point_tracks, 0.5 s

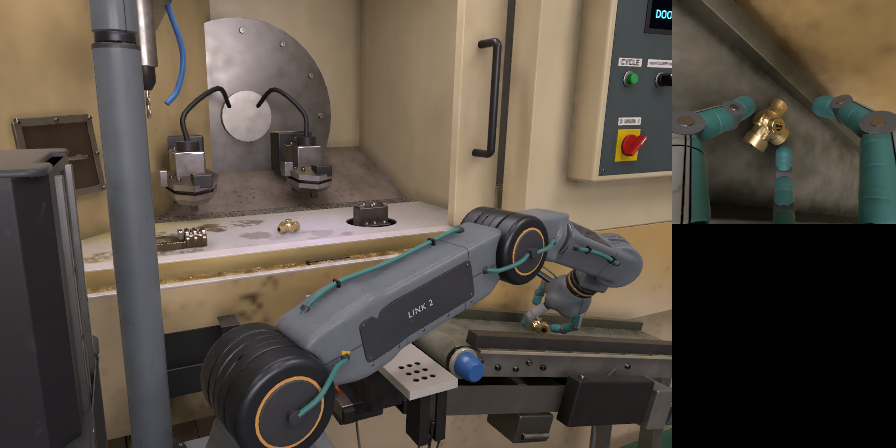R 451 204 1120, -19 55 81, 90 -24 37, 60, tips 0 -38 147, 33 19 146, -33 19 147. Camera 1238, 0 -98 -22
0: (569.5, 291.2, 1.023)
1: (525.2, 321.1, 1.106)
2: (552.4, 309.9, 1.135)
3: (0.000, -0.038, 0.147)
4: (0.033, 0.019, 0.146)
5: (-0.033, 0.019, 0.147)

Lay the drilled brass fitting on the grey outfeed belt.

0: (569.2, 292.1, 1.024)
1: (529.1, 320.1, 1.111)
2: (548.3, 312.2, 1.132)
3: (0.000, -0.026, 0.147)
4: (0.023, 0.013, 0.146)
5: (-0.022, 0.013, 0.147)
